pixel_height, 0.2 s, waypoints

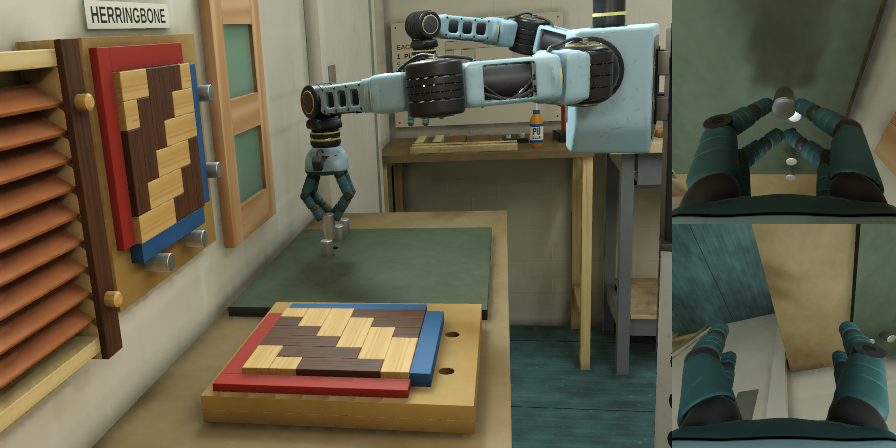R 209 214 1886, 0 100 0, -41 0 -91, 112, tips 19 -66 131, 19 66 131, -19 66 131, -19 -66 131. L -35 343 1478, -1 100 0, -98 -1 20, 20, tips 18 18 130, 19 -18 131, -19 -8 127, -19 7 127. Base. Camera 462, -2 24 97, 100 7 0

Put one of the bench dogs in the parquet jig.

R425116249500500500500 L328220118499500499485t500492497i500513495m500502499r500498500
